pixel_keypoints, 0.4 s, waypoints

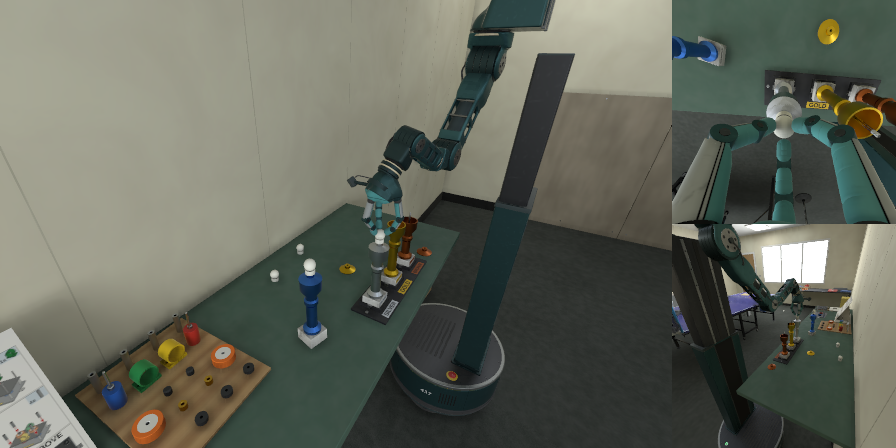R 123 12 880, -1 88 47, 84 -25 48, 23, tips 0 -20 152, 17 10 152, -17 10 152. Base. Camera 697, 1 -88 -47

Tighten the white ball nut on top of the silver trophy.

R546452510534513517552510502t500500500i499500499m499500501 B500500500
